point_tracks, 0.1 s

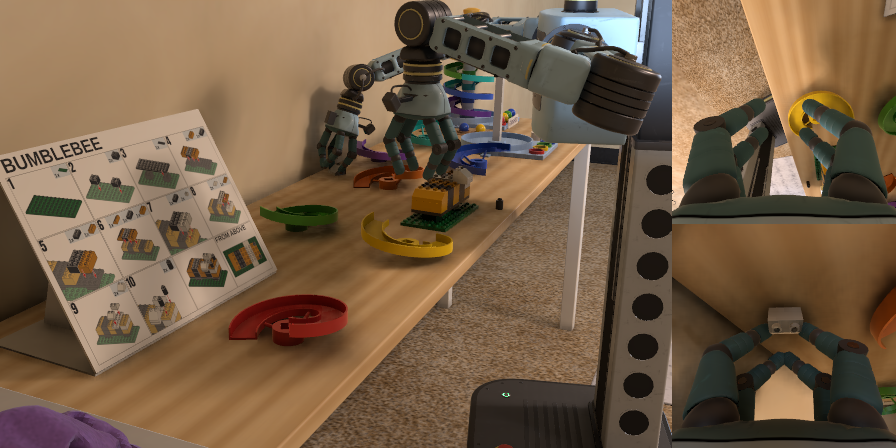R -12 -146 2019, -31 95 9, 55 25 -80, 24, tips 18 -19 130, 19 21 131, -19 4 130, -19 -4 130. L 133 -90 1298, 1 95 30, -75 -19 63, 37, tips 18 27 131, 19 -27 131, -19 -26 131, -19 26 131. Base. Camera 492, 0 -95 -30
0: (345.0, 116.5, 2.008)
1: (325.1, 161.8, 2.036)
2: (334.9, 165.3, 2.001)
3: (0.018, -0.019, 0.130)
4: (0.019, 0.021, 0.131)
5: (-0.019, 0.004, 0.130)
6: (-0.019, -0.004, 0.130)
10: (421.2, 89.3, 1.262)
11: (404.8, 163.0, 1.316)
12: (434.5, 168.4, 1.280)
13: (0.018, 0.027, 0.131)
14: (0.019, -0.027, 0.131)
15: (-0.019, -0.026, 0.131)
16: (-0.019, 0.026, 0.131)
base: (0.000, 0.000, 0.000)

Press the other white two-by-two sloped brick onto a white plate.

0: (345.6, 105.1, 1.997)
1: (327.2, 151.3, 2.020)
2: (333.5, 153.5, 1.996)
3: (0.018, 0.012, 0.113)
4: (0.019, -0.027, 0.097)
5: (-0.019, -0.035, 0.092)
6: (-0.019, 0.035, 0.092)
10: (421.3, 89.3, 1.262)
11: (405.0, 163.0, 1.316)
12: (434.4, 168.4, 1.280)
13: (0.018, 0.026, 0.131)
14: (0.019, -0.026, 0.131)
